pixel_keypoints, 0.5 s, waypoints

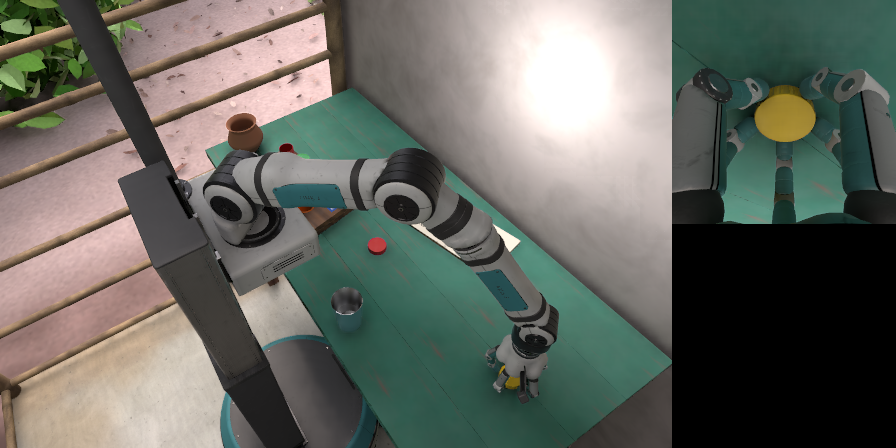R 416 356 1107, 8 64 76, -37 -69 62, 53, tips 0 -35 147, 34 -11 147, 21 28 147, -19 27 147, -32 -10 147. Base. Camera 1123, -9 -64 -76

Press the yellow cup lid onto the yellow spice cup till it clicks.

R686685488682734495668704484t500518492i476508489m485479489r515479488l525508488 B501499500
